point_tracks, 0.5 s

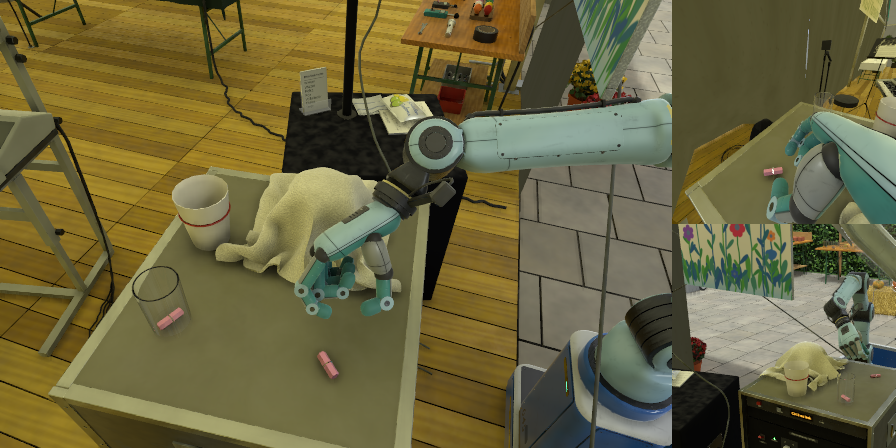R 14 129 588, 0 99 14, -99 2 -15, 23, tips 20 27 128, 20 84 130, 7 52 88, -12 48 79, -26 47 72. Camera 571, 3 -72 -69
0: (345.6, 230.4, 0.571)
1: (360.4, 316.0, 0.591)
2: (329.4, 317.5, 0.584)
3: (0.020, 0.027, 0.128)
4: (0.020, 0.084, 0.130)
5: (0.007, 0.052, 0.088)
6: (-0.012, 0.048, 0.079)
7: (-0.026, 0.047, 0.072)

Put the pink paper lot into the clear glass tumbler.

0: (310.1, 253.0, 0.583)
1: (336.1, 330.7, 0.611)
2: (306.5, 337.4, 0.602)
4: (0.020, 0.085, 0.130)
6: (-0.012, 0.048, 0.080)
7: (-0.025, 0.047, 0.071)
